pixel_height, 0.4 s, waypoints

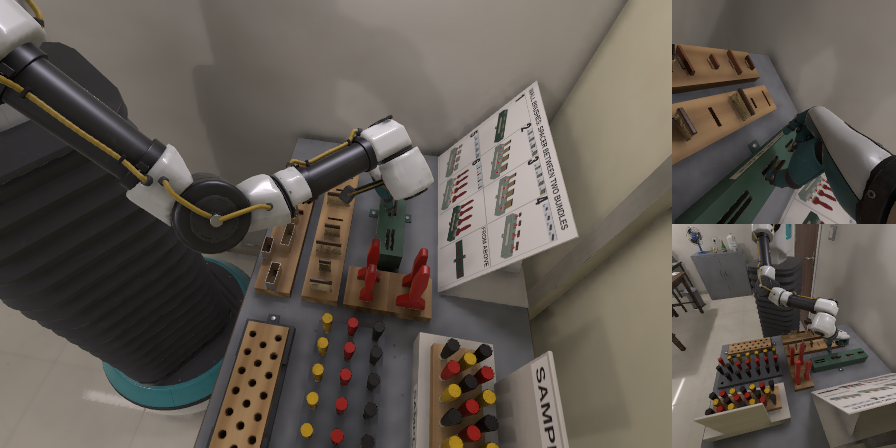R 123 632 537, 19 98 11, -28 -5 96, 42, tips 15 8 124, 15 85 126, 6 43 74, -10 40 65, -22 39 59. Base. Camera 704, 2 81 58, 100 -3 0

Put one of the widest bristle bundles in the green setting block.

R359189073505446493501t500500500i500500499m500500500r500500500l500500500 B500500500
